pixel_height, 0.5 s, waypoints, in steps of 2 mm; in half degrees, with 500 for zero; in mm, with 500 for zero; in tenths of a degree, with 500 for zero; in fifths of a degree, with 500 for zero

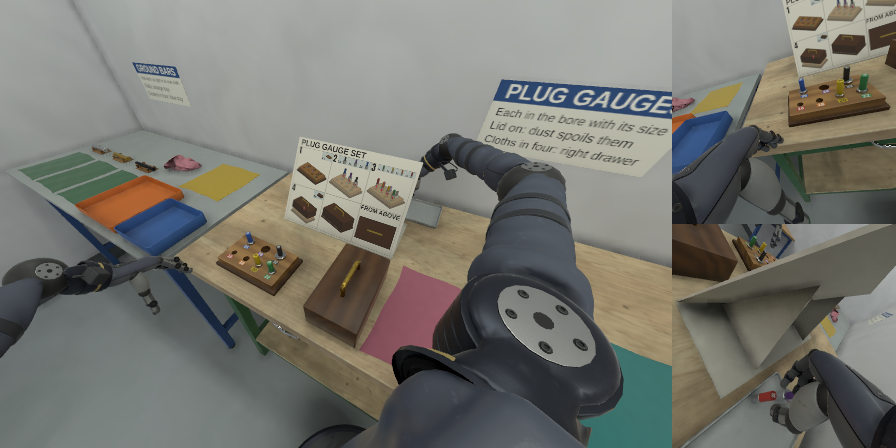R 240 463 677, 1 99 17, -100 0 5, 14, tips 15 26 124, 15 68 125, 7 43 74, -10 40 66, -22 39 59. L -424 508 325, 33 94 -3, -17 3 -98, 96, tips 15 12 123, 21 -106 124, 4 -106 125, -13 -107 122, -28 -104 102. Base. Head -41 41. Camera 1452, 0 66 75, 100 0 0

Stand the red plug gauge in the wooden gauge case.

R399202480500500500499t500500500i500499501m500500500r500500500l500500500 L171287472 B500500500
